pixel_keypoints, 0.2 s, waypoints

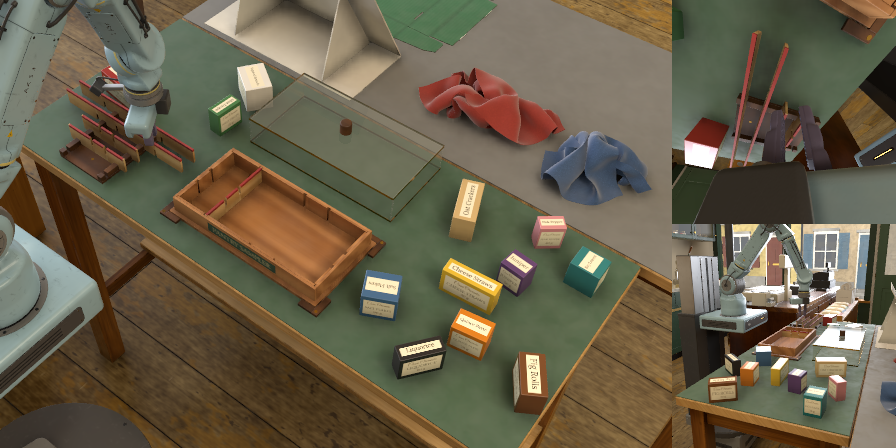R -346 -174 1601, -2 64 76, -7 76 -64, 16. Base. Camera 1219, 3 -64 -76

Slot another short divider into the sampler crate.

R294278506308343506301362506
